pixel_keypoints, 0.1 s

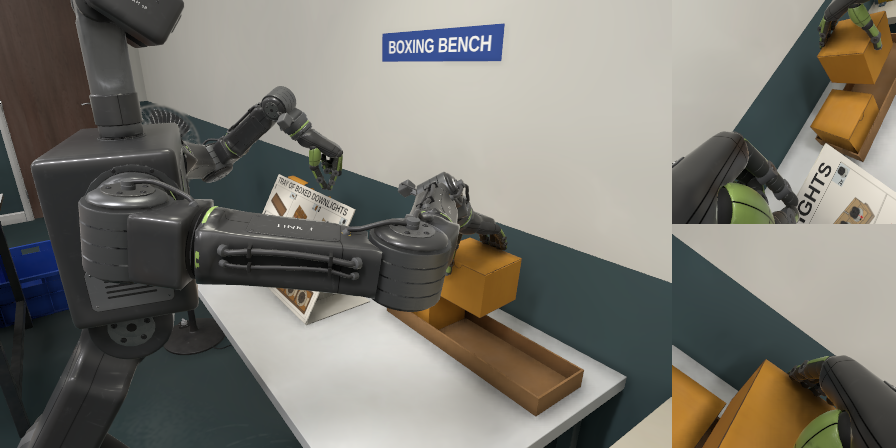R 277 69 937, 13 85 51, 79 -40 47, 96, tips 17 -17 120, 21 110 122, 4 107 126, -12 108 121, -28 102 103. L -21 -96 1101, 4 94 35, -100 5 -2, 0, tips 14 -40 123, 18 -51 125, 7 -43 68, -10 -41 60, -22 -40 55. Base. Camera 613, -3 -93 -36

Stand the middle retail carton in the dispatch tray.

R631472507613563509649530501t496519504i500473506m501485501r501486503l500501500 L488367499t502497500i500503500m500500501r500500501l500500500 B500500500
